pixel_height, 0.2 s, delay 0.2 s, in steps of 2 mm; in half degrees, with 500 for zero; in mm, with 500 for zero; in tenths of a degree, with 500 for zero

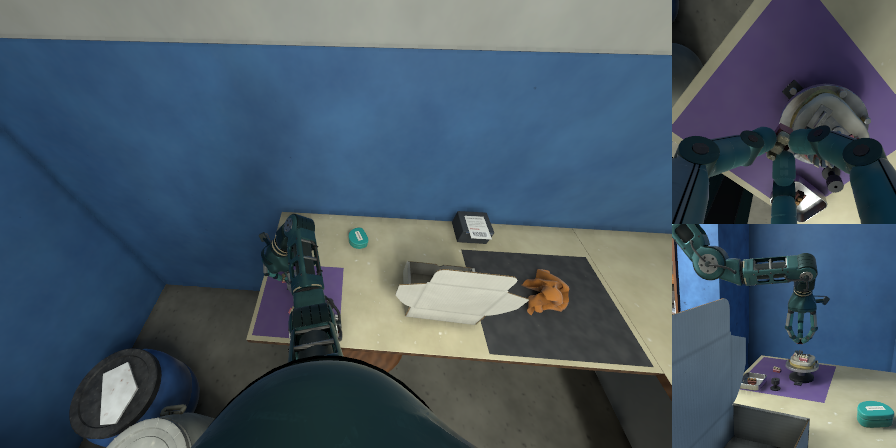R -165 767 421, 0 100 0, 99 0 17, 10, tips 0 -16 152, 11 6 151, -10 6 151. Base. Camera 1735, 0 77 64, 100 0 0

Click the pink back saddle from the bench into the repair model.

R294269477500500500490t500509496i497494497m505494496 B500500500
